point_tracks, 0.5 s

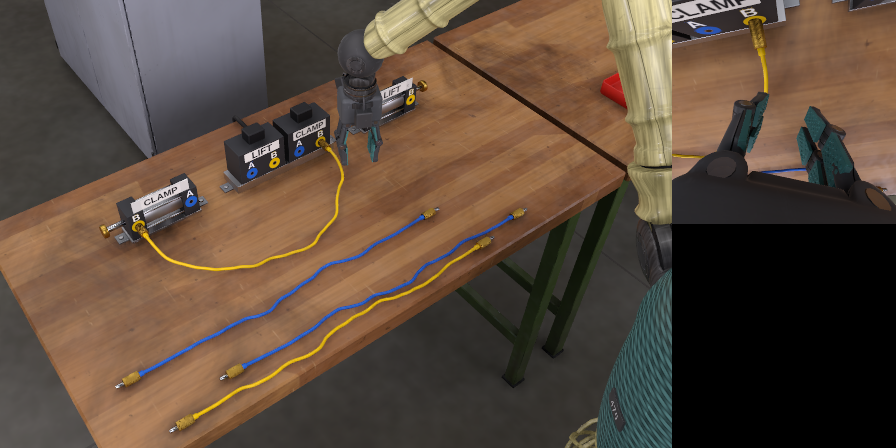R 45 -154 1515, 0 70 72, 98 -12 13, 50. Camera 1069, 1 -69 -72
0: (358.5, 101.5, 1.430)
1: (340.3, 150.7, 1.511)
2: (373.4, 147.0, 1.520)

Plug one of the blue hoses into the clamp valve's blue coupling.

0: (397.6, 123.6, 1.385)
1: (377.6, 166.2, 1.481)
2: (410.0, 176.1, 1.461)
